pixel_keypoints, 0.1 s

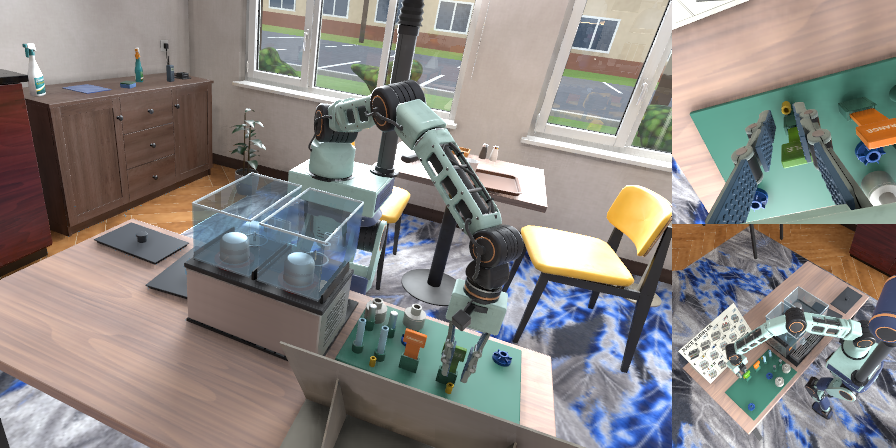R 241 286 872, -11 89 44, -92 -27 29, 25. Base. Camera 691, 11 -89 -44

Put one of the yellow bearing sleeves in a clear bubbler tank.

R633642502629719502607707502 B500500500
